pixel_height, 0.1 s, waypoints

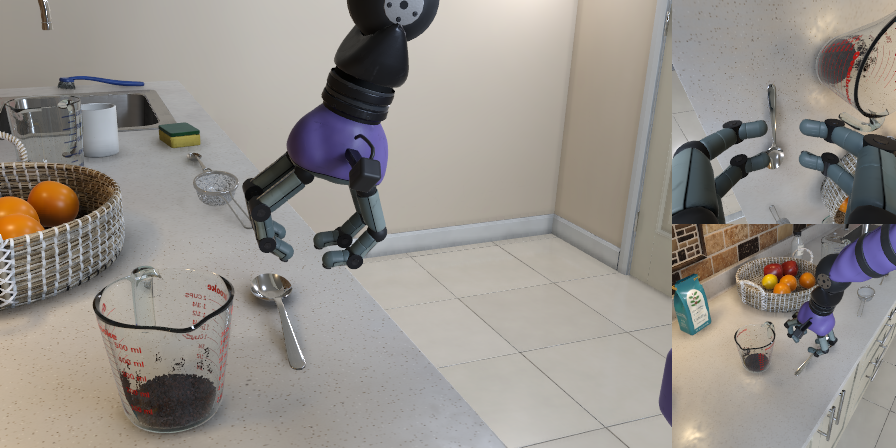R -33 267 644, -32 94 7, -91 -29 -29, 29, tips 18 -23 131, 18 23 131, -18 23 131, -18 -23 131. Camera 374, 0 34 94, 100 0 0

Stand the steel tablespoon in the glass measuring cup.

R288309041512508477501t500500500i500500500m500500500r500500500
